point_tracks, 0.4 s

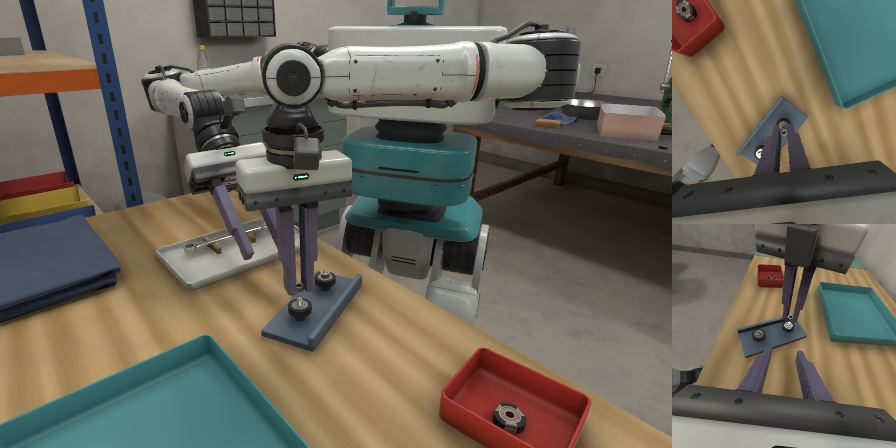R -109 31 655, 43 86 -27, -81 25 -53, 45. L -49 76 570, 0 91 41, -92 15 -35, 12. Base. Camera 1175, 0 -91 -42
0: (233.1, 177.7, 0.687)
1: (281.4, 238.1, 0.672)
2: (242.8, 249.7, 0.638)
10: (294.7, 195.0, 0.520)
11: (286.0, 282.9, 0.565)
12: (309.3, 278.0, 0.576)
base: (0.000, 0.000, 0.000)

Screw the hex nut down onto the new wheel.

10: (294.8, 202.1, 0.524)
11: (287.3, 288.7, 0.569)
12: (308.3, 284.2, 0.579)
